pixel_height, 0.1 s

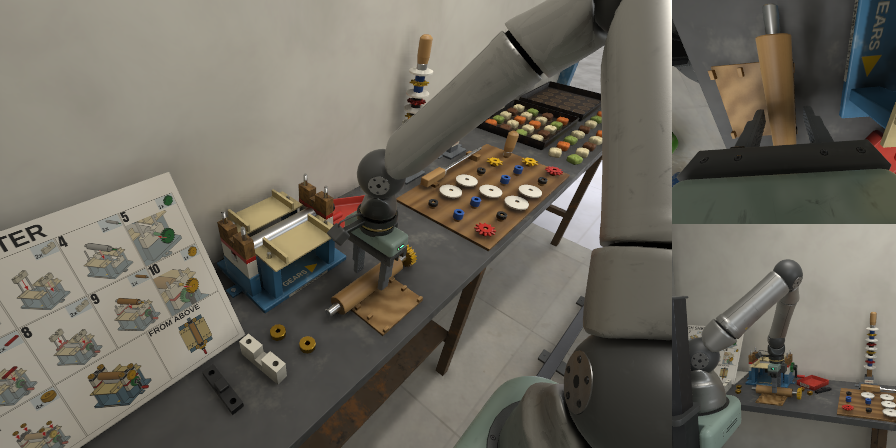R 79 529 515, 0 100 0, -70 0 72, 52. Base. Camera 569, 1 62 78, 100 -2 0

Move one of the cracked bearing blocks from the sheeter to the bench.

R372257082500500500500 B500500500
